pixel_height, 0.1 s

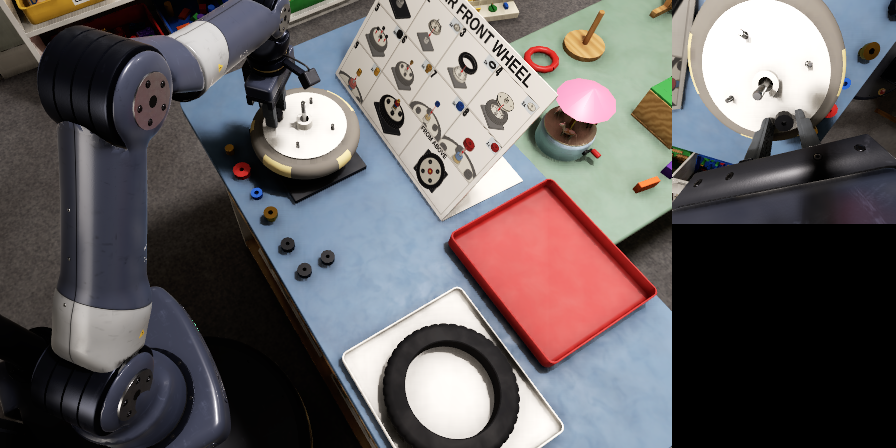R -109 739 632, -1 100 0, -31 0 -95, 34. Base. Camera 843, 0 88 47, 100 0 0

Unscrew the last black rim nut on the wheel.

R275112104498559500500 B500500500
